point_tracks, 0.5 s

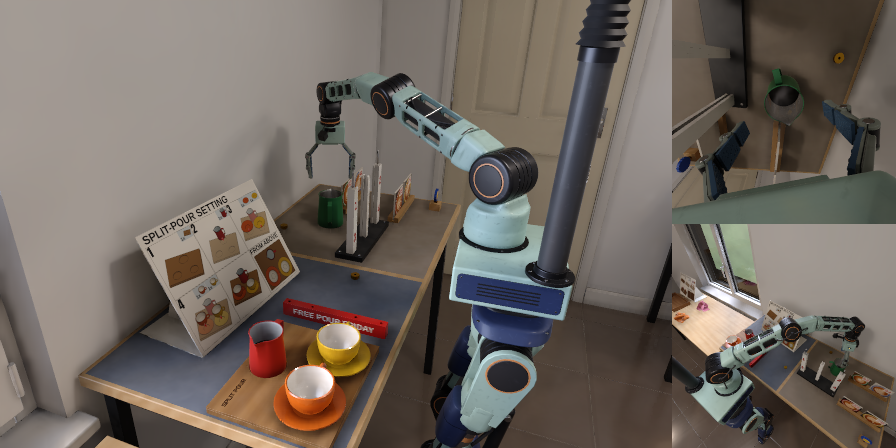R -18 -165 1673, 0 87 49, -100 0 1, 122. Base. Camera 734, 1 -91 -42
0: (329.3, 140.5, 1.615)
1: (350.6, 174.3, 1.673)
2: (308.7, 174.2, 1.674)
base: (0.000, 0.000, 0.000)

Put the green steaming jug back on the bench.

0: (329.5, 124.8, 1.594)
1: (351.2, 159.6, 1.651)
2: (308.8, 159.7, 1.652)
